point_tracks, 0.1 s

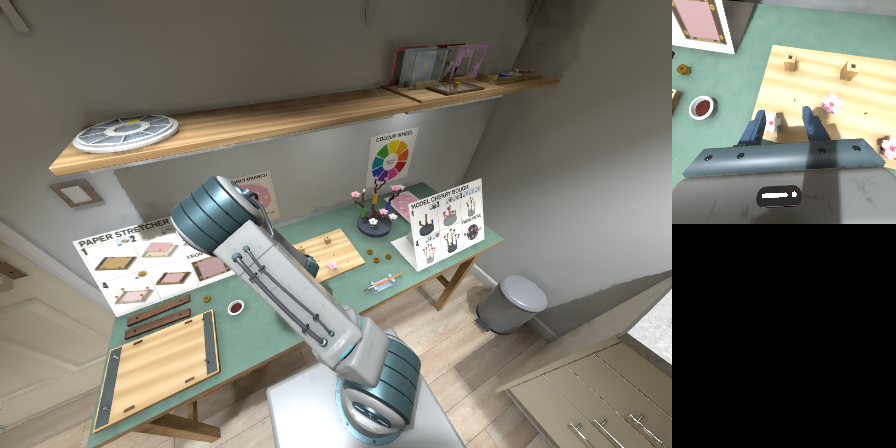R -190 185 838, -45 21 87, 73 -46 50, 52. Camera 812, 0 -73 -69
0: (293.4, 271.7, 0.733)
1: (275.8, 278.1, 0.820)
2: (292.1, 267.0, 0.855)

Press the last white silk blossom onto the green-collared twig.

0: (289.8, 281.8, 0.739)
1: (272.4, 287.8, 0.823)
2: (288.5, 276.1, 0.860)
